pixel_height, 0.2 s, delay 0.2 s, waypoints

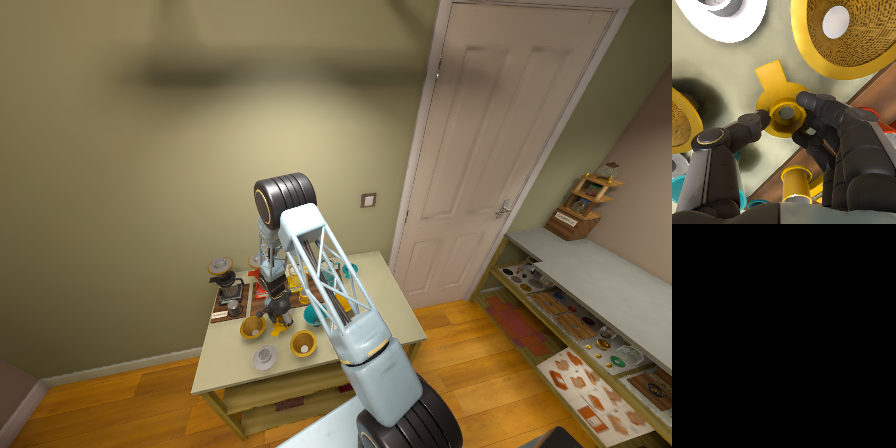R -246 954 592, 0 100 0, -70 0 71, 45, tips 0 -30 175, 30 24 176, 0 38 179, -30 24 176. Base. Camera 1000, 0 58 82, 100 0 0

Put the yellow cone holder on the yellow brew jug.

R280303119500524500486t500509497i500500500m500484497r500500500 B500500500
